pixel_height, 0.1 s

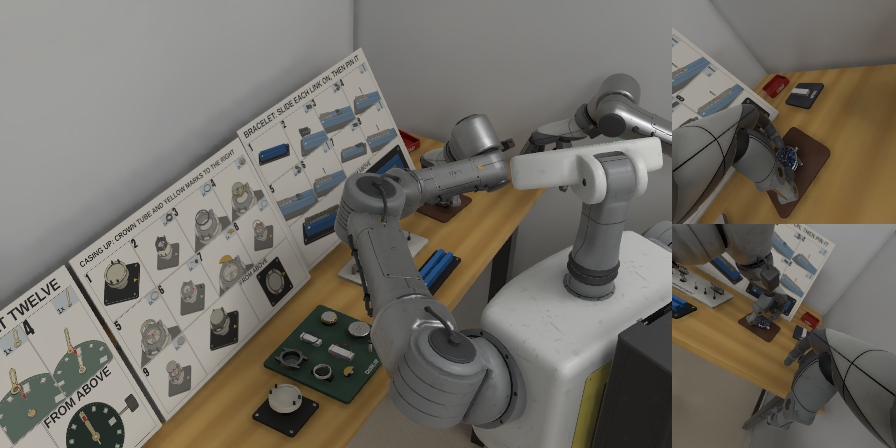R 419 1049 1597, -8 99 -11, -83 -1 56, 49, tips 11 6 134, 16 96 136, 7 47 80, -11 44 71. L 220 1101 1611, 0 100 0, 48 0 -88, 20, tips 16 -25 122, 17 -75 123, 7 -47 71, -11 -44 63. Base. Camera 1120, 0 59 81, 100 0 0

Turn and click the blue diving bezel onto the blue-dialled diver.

R541178071500500500501t500500500i500500500m500500500r500500499 L442196018500527500485t501491498i501507498m500499497r500500499 B500500500
